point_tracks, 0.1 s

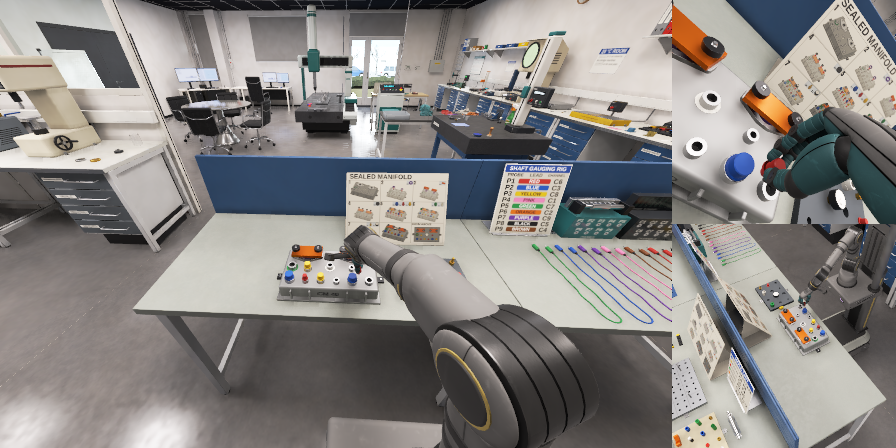R 67 132 676, 1 81 59, 21 -57 79, 6, tips 13 29 104, 20 47 105, 5 49 104. Base. Camera 639, 0 -81 -59
0: (359.6, 235.8, 0.606)
1: (356.7, 269.9, 0.666)
2: (357.9, 263.5, 0.687)
3: (0.013, 0.029, 0.104)
4: (0.020, 0.047, 0.105)
5: (0.005, 0.049, 0.104)
base: (0.000, 0.000, 0.000)

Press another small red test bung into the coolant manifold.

0: (336.5, 238.2, 0.615)
1: (335.8, 270.8, 0.678)
2: (337.1, 266.0, 0.694)
3: (0.014, 0.039, 0.101)
4: (0.018, 0.041, 0.103)
5: (0.005, 0.044, 0.103)
